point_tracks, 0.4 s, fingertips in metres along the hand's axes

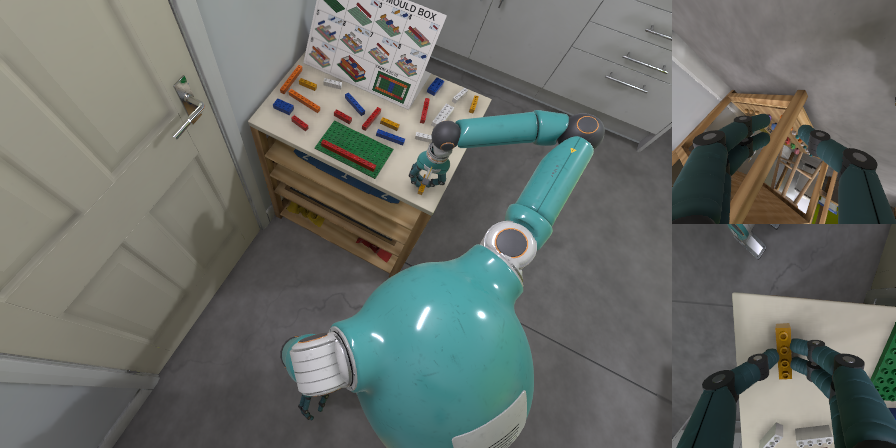R 268 -127 1188, -2 40 92, -93 -35 12, 10, tips 0 -13 145, 12 14 146, -12 14 146. L -77 686 1438, 4 95 31, 78 -22 59, 30, tips 0 24 146, 12 -23 147, -12 -23 147. Base. Camera 1828, 2 -40 -91
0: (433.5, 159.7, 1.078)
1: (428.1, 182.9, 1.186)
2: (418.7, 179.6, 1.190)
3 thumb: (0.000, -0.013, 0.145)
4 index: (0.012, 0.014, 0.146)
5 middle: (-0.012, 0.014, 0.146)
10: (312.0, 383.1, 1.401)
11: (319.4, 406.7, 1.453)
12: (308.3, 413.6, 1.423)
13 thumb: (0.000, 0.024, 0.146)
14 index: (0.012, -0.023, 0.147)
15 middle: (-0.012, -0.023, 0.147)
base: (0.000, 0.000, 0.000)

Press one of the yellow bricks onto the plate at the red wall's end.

0: (416.4, 139.8, 1.062)
1: (409.9, 164.6, 1.172)
2: (403.7, 161.9, 1.174)
3 thumb: (0.000, 0.008, 0.133)
4 index: (0.012, -0.003, 0.139)
5 middle: (-0.012, -0.004, 0.138)
10: (312.0, 383.1, 1.401)
11: (319.4, 406.8, 1.453)
12: (308.3, 413.6, 1.423)
13 thumb: (0.000, 0.024, 0.145)
14 index: (0.012, -0.023, 0.146)
15 middle: (-0.012, -0.023, 0.146)
